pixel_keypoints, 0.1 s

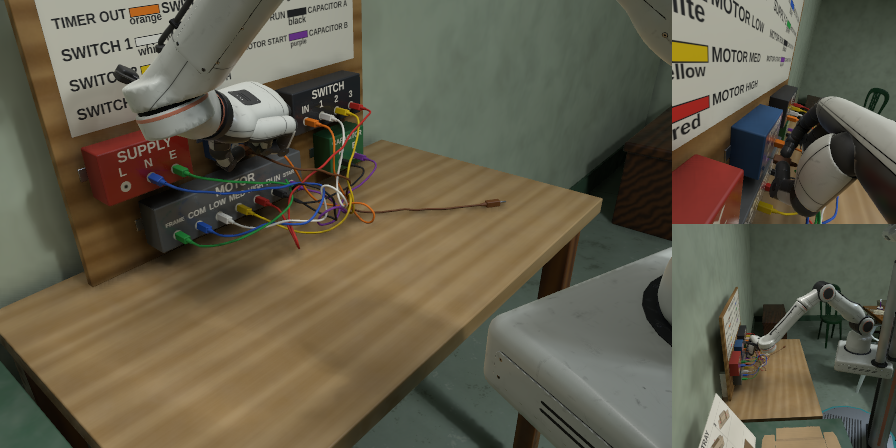R -148 -117 936, -10 48 87, 64 -64 42, 0, tips 25 51 154, 26 79 157, 9 64 88, -14 61 78, -32 60 72. Base. Camera 497, -4 -88 -48

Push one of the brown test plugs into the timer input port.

R408324503t503510496i502490495m501500501r500500501l501499501 B500500500
